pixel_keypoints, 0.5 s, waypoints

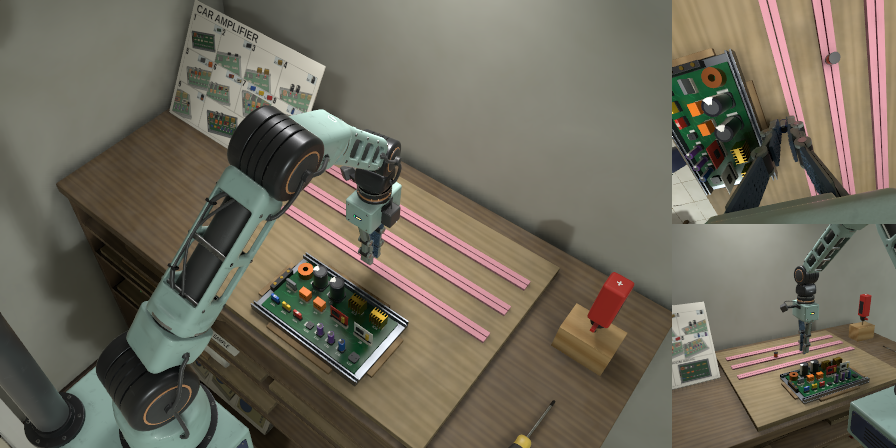R 71 57 1350, 1 63 77, 64 -60 48, 11. Base. Camera 1170, 0 -64 -77

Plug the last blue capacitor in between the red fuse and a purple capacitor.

R490530433487593439494583436
